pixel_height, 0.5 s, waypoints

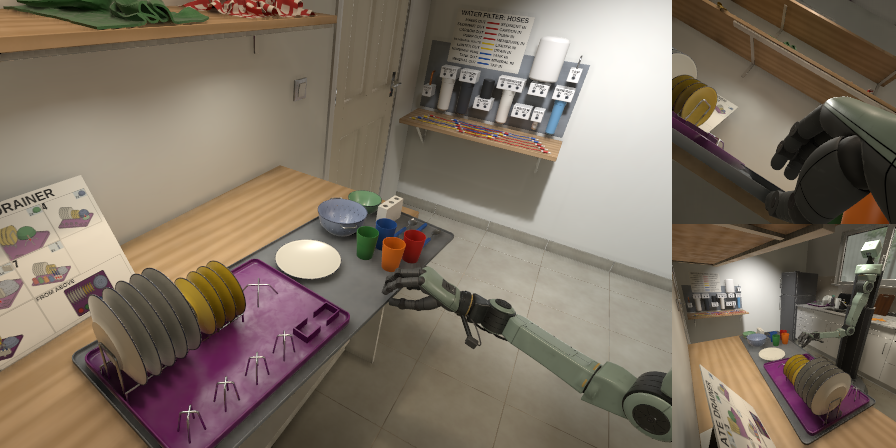R 205 695 813, -84 48 25, -46 -87 16, 23, tips 18 35 149, 30 77 150, 8 77 150, -13 48 80. Base. Camera 726, 5 52 85, 100 -9 0

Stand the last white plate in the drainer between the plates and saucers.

R385287031503500502486t483507496i500499500m500500499r500500500 B500500500
